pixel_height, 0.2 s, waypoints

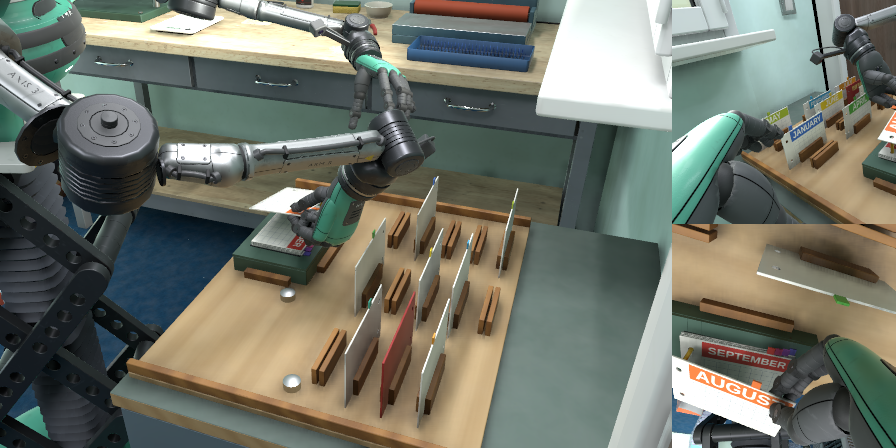R -56 475 819, -75 26 61, 9 95 -31, 0, tips 15 40 123, 23 52 125, 6 52 125, -10 43 56, -22 42 51. L 64 443 1108, -11 78 -62, -59 45 67, 96, tips 15 12 123, 21 -106 124, 4 -106 125, -13 -107 122, -28 -104 102. Base. Camera 580, 0 52 86, 100 0 0

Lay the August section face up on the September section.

R298216098500500500501t502519492i498490496m499490495r500500500l501499501 L372117137
